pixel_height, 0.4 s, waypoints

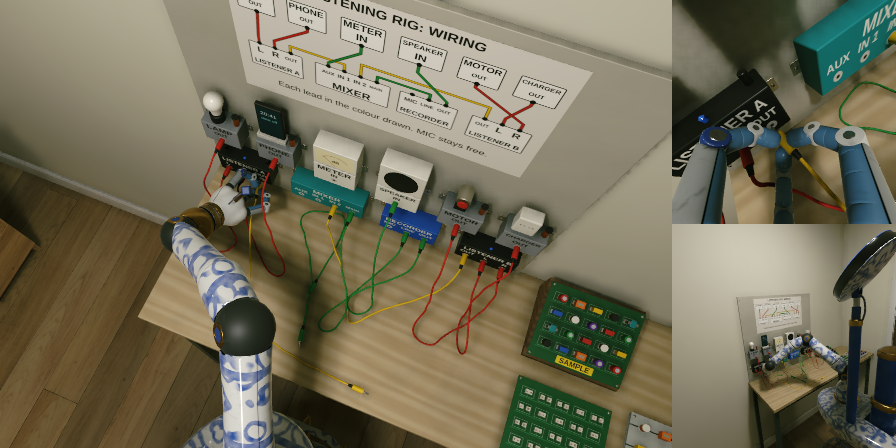R -164 1178 568, 54 51 66, 19 70 -69, 10, tips 0 -13 132, 11 5 131, -11 6 132. Base. Camera 1282, 1 93 38, 100 -1 0

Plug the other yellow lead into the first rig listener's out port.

R258187104500500500490t501500500i484498487m514498491 B500500500
